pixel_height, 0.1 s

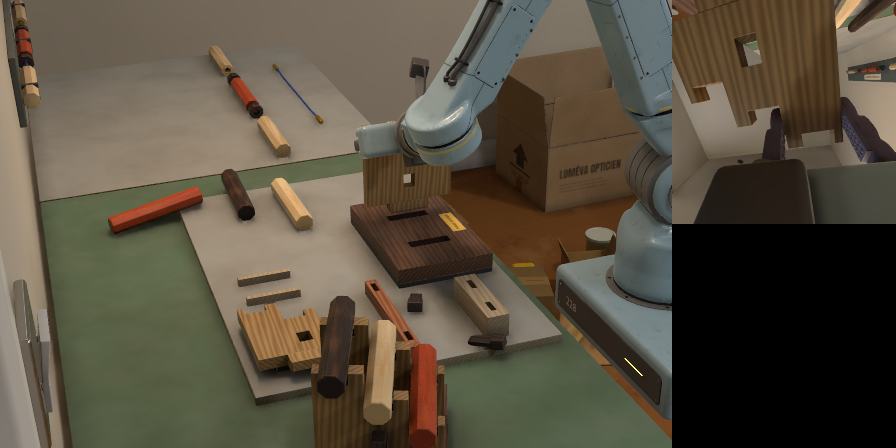R 66 583 1439, -27 43 86, -95 0 -30, 51. Camera 751, -2 45 89, 100 4 0

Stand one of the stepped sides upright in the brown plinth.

R396140166500500500491
